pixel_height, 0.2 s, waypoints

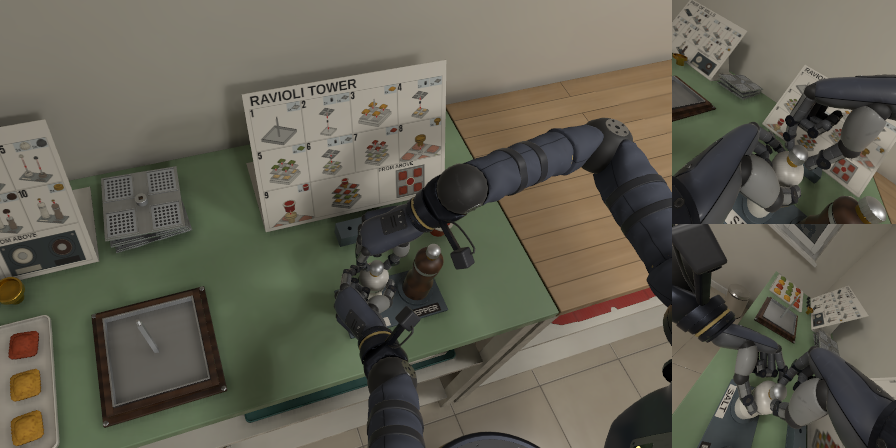R 130 833 426, 0 100 0, -99 0 -14, 11, tips 15 27 124, 15 63 125, 7 43 71, -10 40 64, -21 40 58. L 129 874 423, 40 45 80, 89 0 -45, 31, tips 14 -14 124, 15 -75 125, 7 -45 63, -10 -43 56, -22 -42 51. Base. Camera 1015, 6 85 52, 100 -7 0

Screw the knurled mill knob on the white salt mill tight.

R375264183500500500506t498496500i501504500m500500500l500500500 L371276141500500500485t502481497i503518496m500501500r500500500l501501500
